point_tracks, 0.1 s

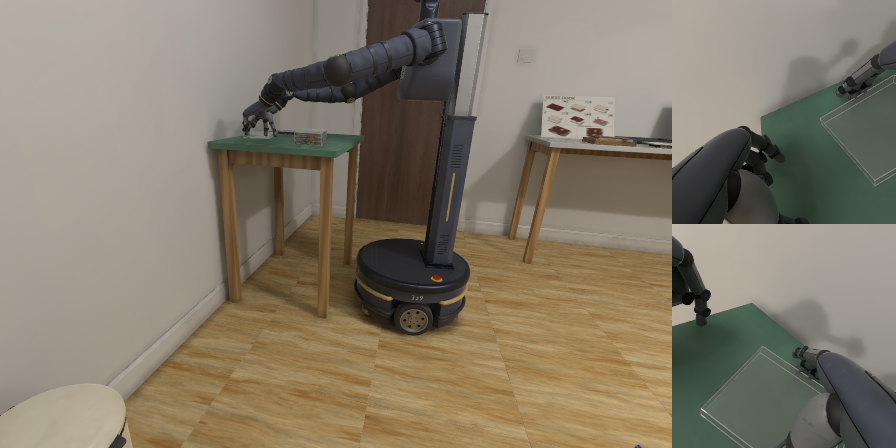R -335 -412 1552, -5 99 9, -99 -3 -13, 96, tips 16 -9 123, 24 129 111, 4 119 124, -13 116 119, -36 120 89. L -329 -376 1398, -4 85 53, 99 9 -7, 44, tips 15 -6 125, 15 -87 126, 6 -44 74, -10 -40 66, -21 -39 60. Base. Camera 956, 4 -94 -34
0: (262.1, 105.3, 1.541)
1: (274.4, 133.3, 1.559)
2: (248.4, 131.6, 1.544)
3: (0.016, -0.009, 0.123)
4: (0.024, 0.129, 0.111)
5: (0.004, 0.119, 0.124)
6: (-0.013, 0.116, 0.119)
7: (-0.036, 0.120, 0.089)
10: (252.0, 100.8, 1.334)
11: (262.3, 131.7, 1.395)
12: (247.0, 130.6, 1.400)
13: (0.015, -0.006, 0.125)
14: (0.015, -0.087, 0.126)
15: (0.006, -0.044, 0.074)
16: (-0.010, -0.040, 0.066)
17: (-0.021, -0.039, 0.060)
base: (0.000, 0.000, 0.000)

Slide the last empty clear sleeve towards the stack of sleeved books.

0: (266.6, 106.7, 1.541)
1: (278.8, 134.5, 1.559)
2: (252.9, 132.9, 1.546)
3: (0.015, -0.005, 0.124)
4: (0.024, 0.129, 0.112)
5: (0.005, 0.112, 0.126)
6: (-0.014, 0.114, 0.119)
7: (-0.037, 0.122, 0.086)
10: (252.1, 100.8, 1.334)
11: (262.3, 131.8, 1.395)
12: (247.1, 130.7, 1.400)
16: (-0.010, -0.040, 0.067)
